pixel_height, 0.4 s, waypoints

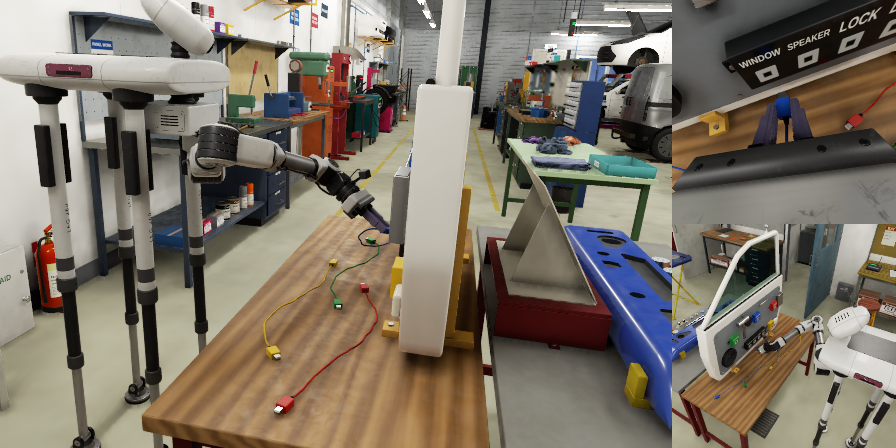R 148 407 1359, 74 60 -30, -37 -1 -93, 19. Base. Camera 546, 1 28 96, 100 -4 0

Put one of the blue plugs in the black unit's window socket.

R389223149500483500481 B499500500
